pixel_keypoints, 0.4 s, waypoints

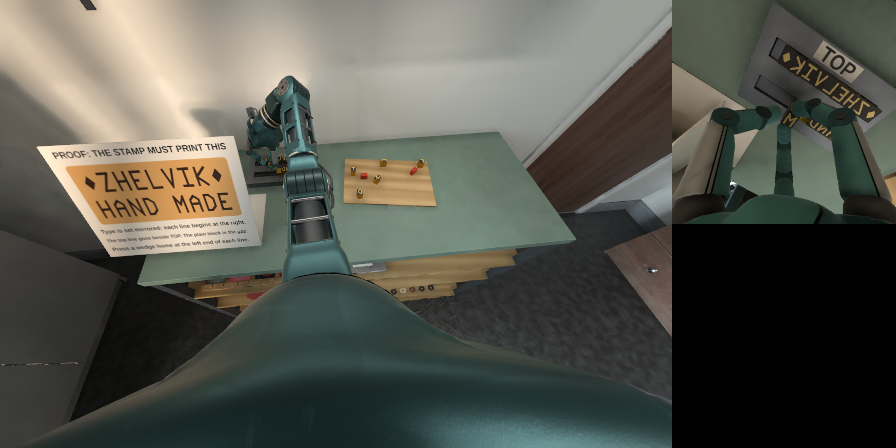R -222 -198 726, -21 52 83, 97 2 23, 17, tips 0 -12 148, 16 10 152, -17 10 152. Base. Camera 599, 0 -51 -86

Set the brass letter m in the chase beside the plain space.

R429361505428408507435409502i487493494m512493494 B500500500
